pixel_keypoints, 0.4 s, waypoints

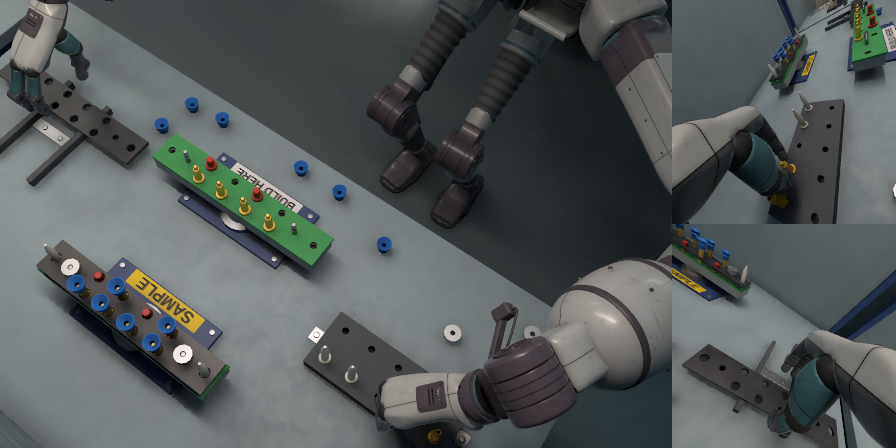R -488 -241 1210, -2 45 89, -59 72 -37, 71, tips 22 12 154, 30 104 155, 6 104 155. L 104 274 983, 0 46 89, 100 -7 4, 5, tips 22 -40 153, 23 -77 155, 8 -54 93. Base. Camera 1058, 2 -45 -89

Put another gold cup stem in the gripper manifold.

R201228500244274499209321501t500500500i500500500m500500500 L580750501577779500563781501t500494500i501506500m500500500 B500500500
